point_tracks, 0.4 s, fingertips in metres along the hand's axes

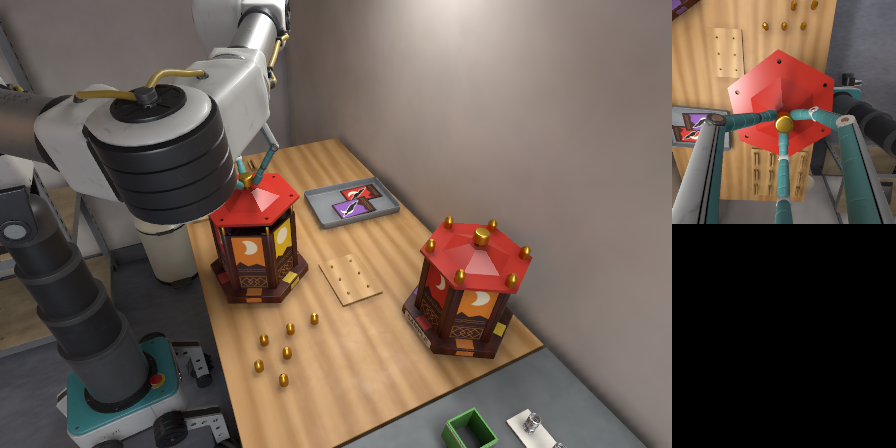R -177 -87 769, -1 78 62, -100 -4 2, 23, tips 0 -17 198, 15 9 199, -16 9 199. Camera 674, 1 -78 -63
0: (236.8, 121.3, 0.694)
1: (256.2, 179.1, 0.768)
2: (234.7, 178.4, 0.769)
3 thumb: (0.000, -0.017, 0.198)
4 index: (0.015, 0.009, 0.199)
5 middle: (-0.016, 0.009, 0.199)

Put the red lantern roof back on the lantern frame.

0: (240.7, 132.4, 0.707)
1: (254.2, 188.4, 0.781)
2: (240.3, 187.7, 0.781)
3 thumb: (-0.001, -0.010, 0.196)
4 index: (0.003, 0.003, 0.195)
5 middle: (-0.005, 0.002, 0.195)
